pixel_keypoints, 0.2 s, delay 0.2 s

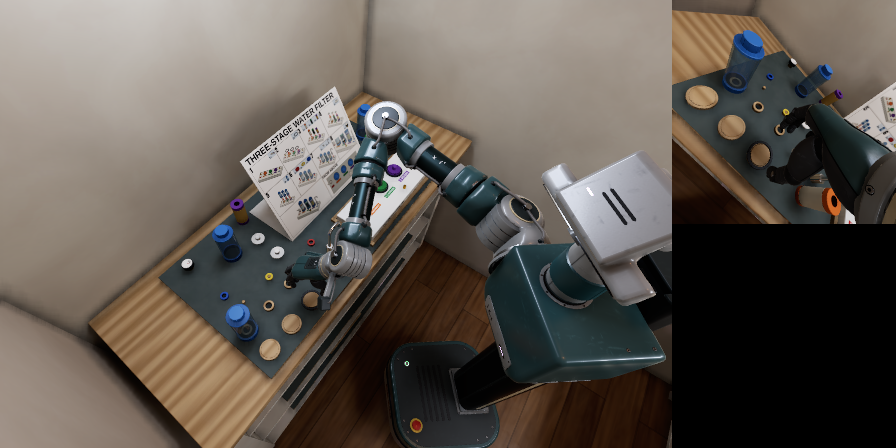R -71 165 913, 0 56 83, -93 -31 21, 66, tips 15 7 124, 24 87 125, 7 87 125, -10 41 66, -22 39 59. Base. Camera 954, 0 -57 -82

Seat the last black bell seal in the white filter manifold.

R470576551486612547460597544t500501500i500500500r500500500l500500499 B500500500
